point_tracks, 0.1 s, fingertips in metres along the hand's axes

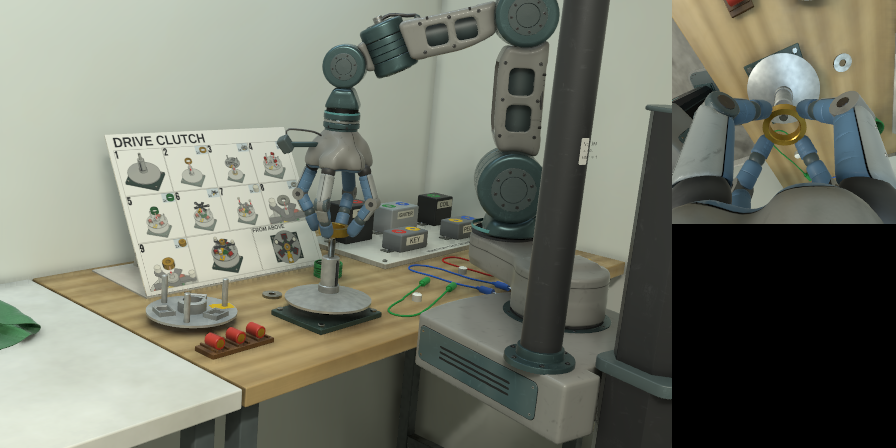R -3 0 1448, -7 97 23, 35 -19 92, 46, tips 0 -32 157, 33 0 157, 0 33 157, -32 0 157. Base. Camera 1315, 7 -97 -23
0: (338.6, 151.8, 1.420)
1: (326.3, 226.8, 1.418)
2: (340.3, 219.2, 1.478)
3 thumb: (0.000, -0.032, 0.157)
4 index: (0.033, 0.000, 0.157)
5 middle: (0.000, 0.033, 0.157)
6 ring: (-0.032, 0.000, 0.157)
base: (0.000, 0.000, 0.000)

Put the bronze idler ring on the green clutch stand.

0: (337.9, 156.8, 1.421)
1: (327.3, 230.8, 1.425)
2: (338.2, 224.7, 1.472)
3 thumb: (0.000, -0.021, 0.152)
4 index: (0.015, 0.000, 0.150)
5 middle: (0.000, 0.016, 0.150)
6 ring: (-0.014, 0.000, 0.150)
